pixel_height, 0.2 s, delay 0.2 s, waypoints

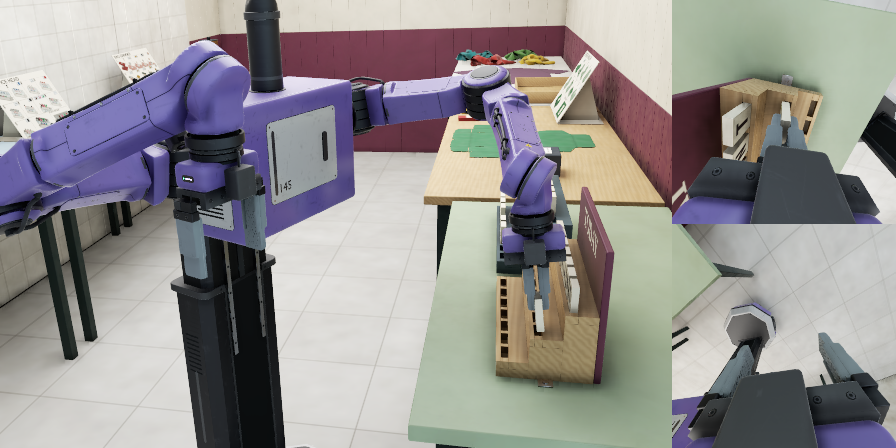R -149 318 786, 0 100 0, -58 0 -81, 94. L 313 518 1016, 11 99 -9, -97 13 21, 11. Base. Camera 648, -1 34 94, 100 4 0

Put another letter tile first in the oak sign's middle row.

R226252330 L537302125500500500489 B500500500
